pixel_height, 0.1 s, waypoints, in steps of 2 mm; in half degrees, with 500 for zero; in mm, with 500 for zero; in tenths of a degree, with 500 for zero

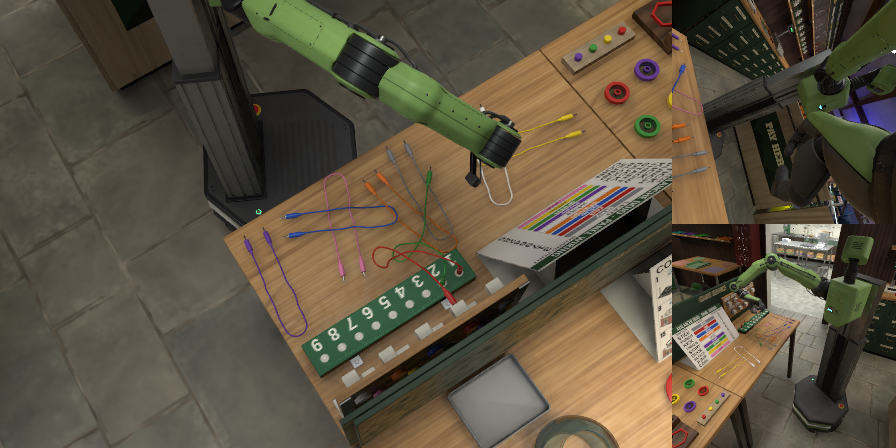R 129 1407 777, 6 82 56, -88 -22 42, 8, tips 18 30 107, 18 64 108, 6 43 74, -10 40 66. Base. Camera 2512, -5 93 36, 100 6 0

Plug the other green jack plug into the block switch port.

R437120540500501501500t500500500i500500500m499501500r500500500 B499500500
